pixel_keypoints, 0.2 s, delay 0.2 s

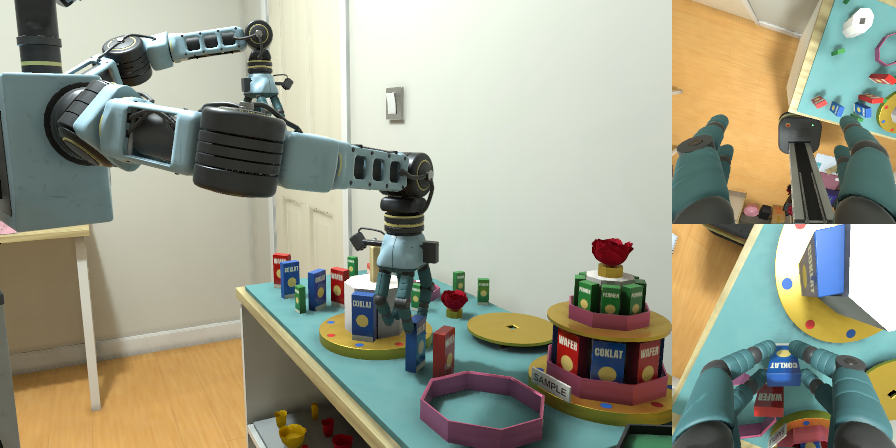R 105 144 902, 2 98 18, 51 -16 84, 12, tips 19 -16 128, 19 12 127, -19 24 131, -19 -25 131. L -179 -227 1420, 1 98 18, 62 13 -77, 112, tips 19 66 131, 19 -66 131, -19 -66 131, -19 66 131. Base. Camera 398, -2 -98 -18

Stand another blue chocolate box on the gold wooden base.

R537462508530581500544570516t500493503i500510503m500497500r500505500 L424284500441360500412359500 B500500500
